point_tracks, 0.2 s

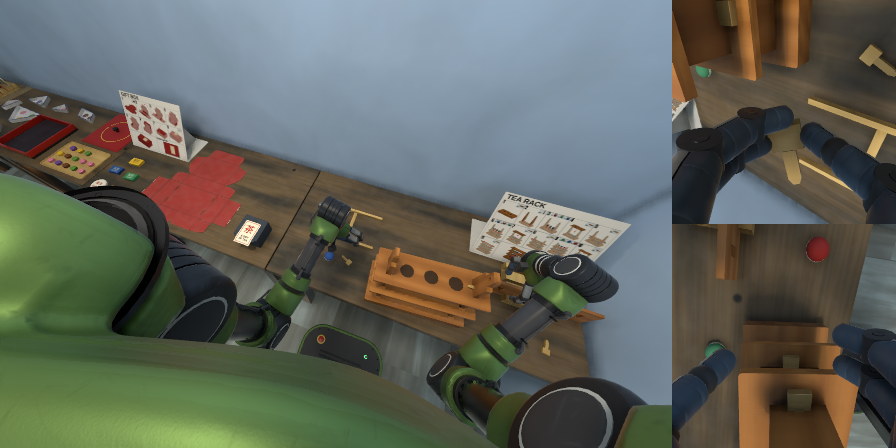R 540 184 681, 11 58 80, -13 81 -57, 66, tips 0 -42 145, 12 40 146, -12 41 146. L 67 64 827, 57 44 70, -77 -2 63, 11, tips 0 20 145, 12 -3 145, -12 -15 147. Base. Camera 1720, 0 -51 -86
0: (536.9, 266.7, 0.585)
1: (508.5, 270.4, 0.705)
2: (517.4, 297.6, 0.657)
3: (0.000, -0.042, 0.145)
4: (0.012, 0.040, 0.146)
5: (-0.012, 0.041, 0.146)
10: (334.7, 226.4, 0.743)
11: (349.7, 239.9, 0.837)
12: (356.7, 240.5, 0.818)
13: (0.000, 0.020, 0.145)
14: (0.012, -0.003, 0.145)
15: (-0.012, -0.015, 0.147)
base: (0.000, 0.000, 0.000)

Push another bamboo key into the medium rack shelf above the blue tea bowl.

0: (536.9, 266.6, 0.585)
1: (508.4, 270.3, 0.706)
2: (517.4, 297.6, 0.657)
4: (0.012, 0.041, 0.146)
5: (-0.012, 0.042, 0.146)
10: (341.3, 226.0, 0.720)
11: (355.6, 242.6, 0.809)
12: (359.5, 244.8, 0.795)
13: (0.000, 0.015, 0.143)
14: (0.012, -0.002, 0.145)
15: (-0.012, -0.005, 0.143)
